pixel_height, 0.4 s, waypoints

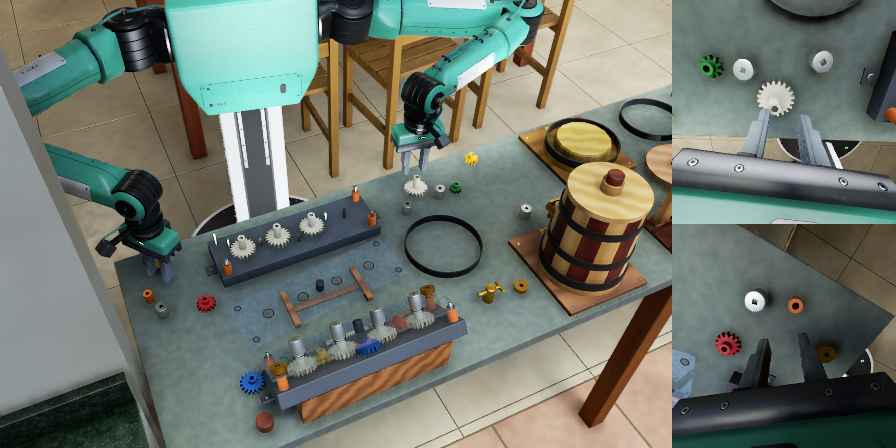R -363 1021 826, 0 100 -4, -88 2 47, 31. L 175 1015 1131, -1 100 0, -96 -1 -29, 31. Base. Camera 1092, 0 73 68, 100 1 0

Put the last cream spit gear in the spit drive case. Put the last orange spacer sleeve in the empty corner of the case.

R144285048504525499500 L417169064500500500500 B500500500
